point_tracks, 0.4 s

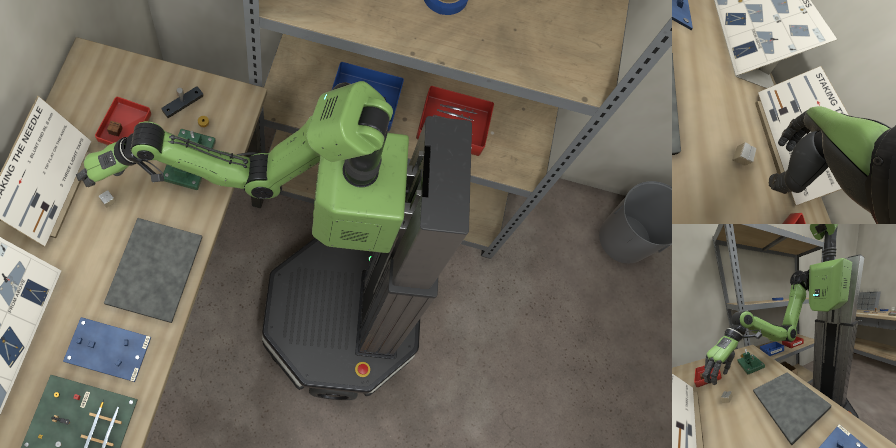R -567 -118 1810, -30 10 95, -89 32 -32, 45, tips 15 16 124, 24 76 126, 7 77 126, -10 40 66. Base. Camera 1774, 7 -36 -93
0: (102.5, 166.1, 1.696)
1: (115.5, 170.7, 1.820)
2: (88.9, 178.7, 1.799)
3: (0.015, 0.016, 0.124)
4: (0.024, 0.076, 0.126)
5: (0.007, 0.077, 0.126)
6: (-0.010, 0.040, 0.066)
base: (0.000, 0.000, 0.000)

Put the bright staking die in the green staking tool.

0: (101.2, 185.3, 1.708)
1: (112.9, 182.4, 1.831)
2: (89.5, 196.2, 1.813)
6: (-0.010, 0.040, 0.065)
